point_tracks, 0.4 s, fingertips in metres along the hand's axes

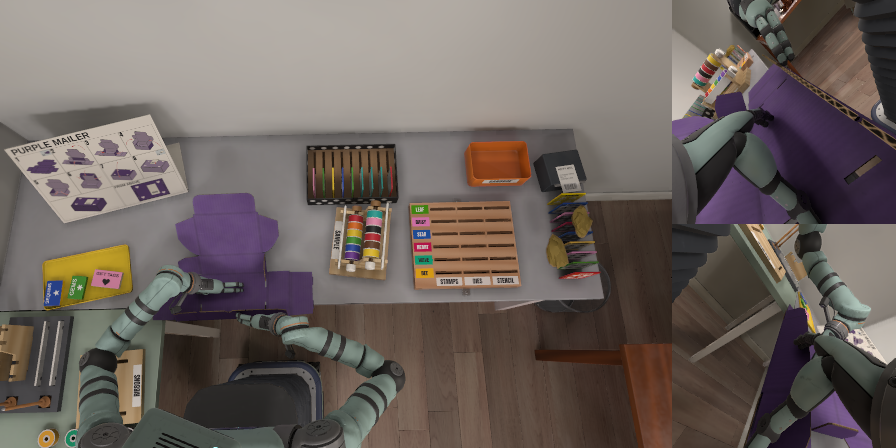R -225 291 1344, -11 5 99, -98 -17 -10, 81, tips 12 -31 89, 18 110 90, 7 111 90. L -370 215 1406, 3 28 96, -100 9 1, 81, tips 12 31 89, 18 -110 89, 2 -111 90. Base. Camera 2206, -1 -27 -96
0: (258.9, 325.2, 1.225)
1: (277.7, 320.6, 1.349)
2: (244.9, 315.8, 1.339)
3 thumb: (0.012, -0.031, 0.089)
4 index: (0.018, 0.110, 0.090)
5 middle: (0.007, 0.111, 0.090)
10: (208.1, 284.6, 1.291)
11: (203.9, 291.6, 1.407)
12: (235.2, 288.9, 1.406)
13 thumb: (0.012, 0.031, 0.089)
14 index: (0.018, -0.110, 0.089)
15 middle: (0.002, -0.111, 0.090)
base: (0.000, 0.000, 0.000)

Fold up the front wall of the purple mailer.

0: (259.2, 312.2, 1.246)
1: (278.5, 310.5, 1.368)
2: (246.3, 305.5, 1.361)
5 middle: (-0.001, 0.113, 0.089)
10: (208.4, 285.3, 1.298)
11: (204.2, 292.2, 1.413)
12: (235.3, 289.7, 1.412)
13 thumb: (0.015, 0.029, 0.092)
15 middle: (0.005, -0.104, 0.094)
